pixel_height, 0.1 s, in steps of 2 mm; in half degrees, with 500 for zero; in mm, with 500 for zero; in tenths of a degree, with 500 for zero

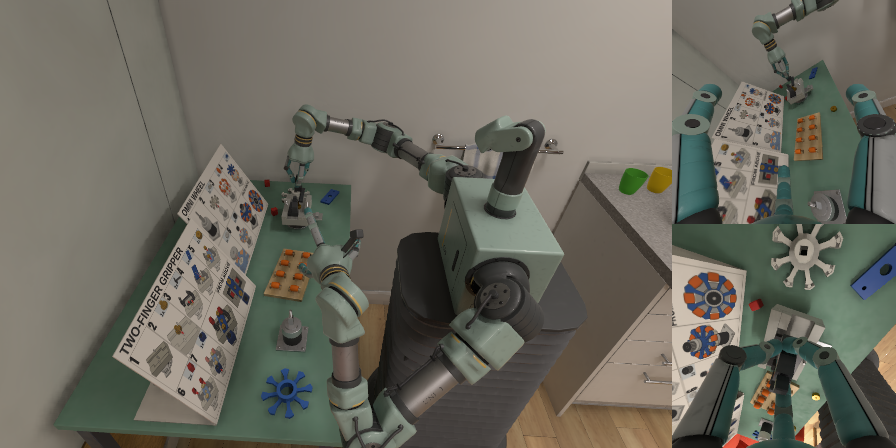R -125 755 1195, -18 98 -5, 95 15 -28, 10, tips 0 -11 146, 8 1 148, -17 9 149. L -16 590 672, -17 23 96, 98 14 14, 142, tips 0 82 147, 71 -41 147, -71 -41 147. Base. Camera 1711, 2 62 78, 100 -3 0

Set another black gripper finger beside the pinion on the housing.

R296184468499500499491t500501500i489499495m509496497 L322241560 B500500500
